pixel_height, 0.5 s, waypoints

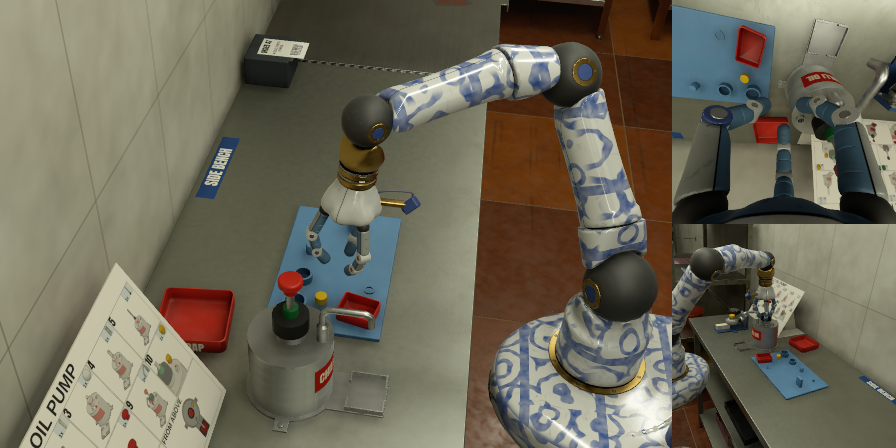R 32 951 1022, -11 99 -6, -50 -11 -86, 34, tips 0 -26 147, 21 12 147, -22 12 147. Base. Camera 1159, 2 65 76, 100 -2 0

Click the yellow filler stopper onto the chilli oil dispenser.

R326266116492541504501t500500500i500500500m500500500 B500500500
